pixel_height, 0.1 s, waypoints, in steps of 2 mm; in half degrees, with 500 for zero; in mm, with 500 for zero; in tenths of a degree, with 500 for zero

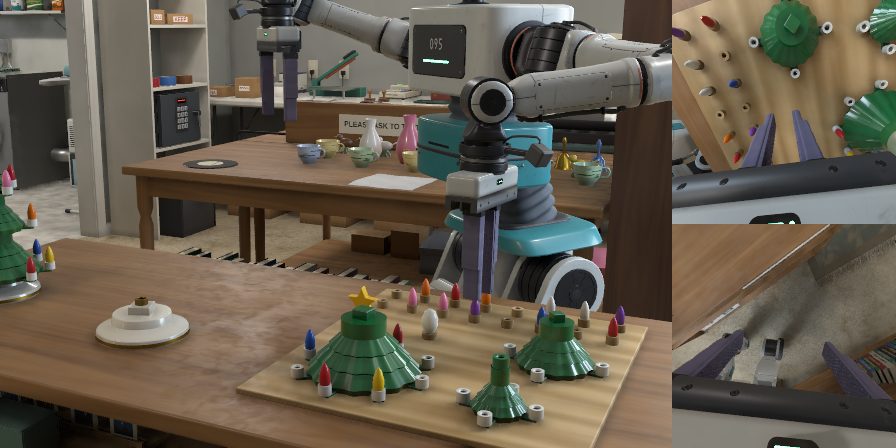R -114 171 1728, 0 100 0, -38 0 93, 128. L 198 357 1148, -1 100 0, -57 -1 -82, 28. Base. Camera 1203, 0 23 97, 100 0 0

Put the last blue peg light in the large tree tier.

R278111516500500500500 L496287421500500499500 B500500500
